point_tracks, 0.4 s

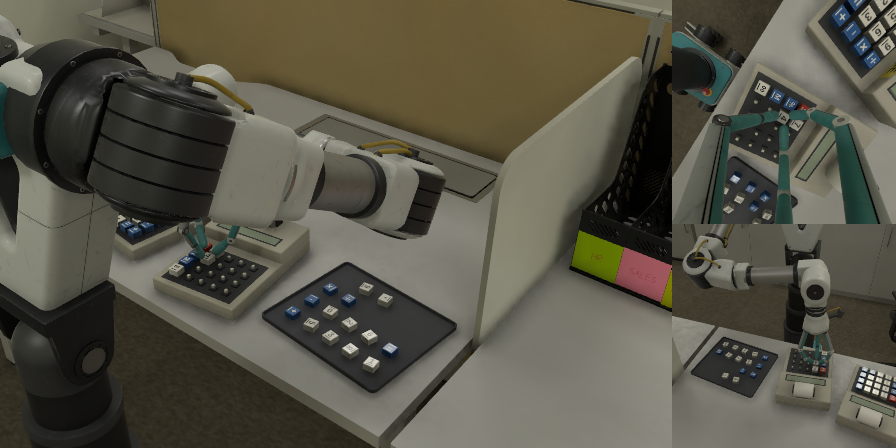R -222 41 1321, -9 81 58, 51 -46 73, 18, tips 0 -16 199, 14 8 199, -13 7 200. Camera 821, 1 -84 -55
0: (205.5, 188.6, 1.251)
1: (199.0, 252.2, 1.307)
2: (212.9, 241.5, 1.335)
3: (0.000, -0.016, 0.199)
4: (0.014, 0.008, 0.199)
5: (-0.013, 0.007, 0.200)

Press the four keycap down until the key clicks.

0: (199.7, 187.7, 1.256)
1: (200.7, 251.2, 1.313)
2: (209.8, 244.2, 1.331)
3: (0.000, -0.009, 0.199)
4: (0.008, 0.005, 0.199)
5: (-0.006, 0.003, 0.200)
